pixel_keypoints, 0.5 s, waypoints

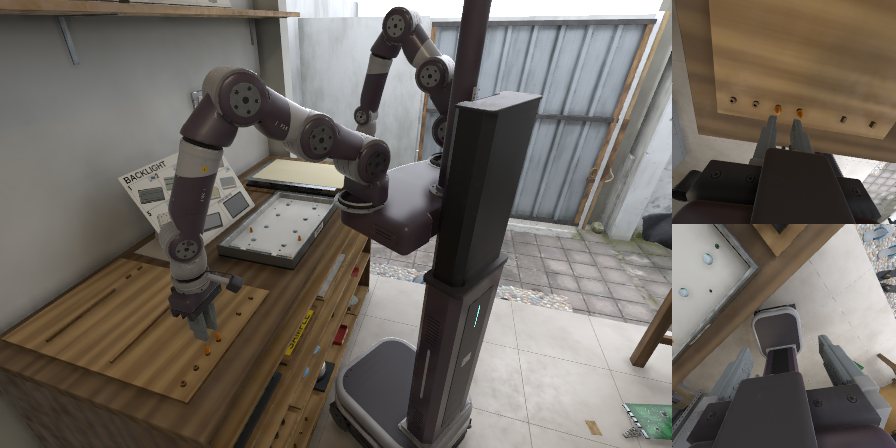R 101 -163 1259, 1 87 50, 75 -34 57, 94. L -277 223 748, 1 86 50, 31 -48 82, 22. Base. Camera 637, -1 -87 -50

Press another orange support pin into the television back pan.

R528382500 L356602498374657497362678496 B500500500
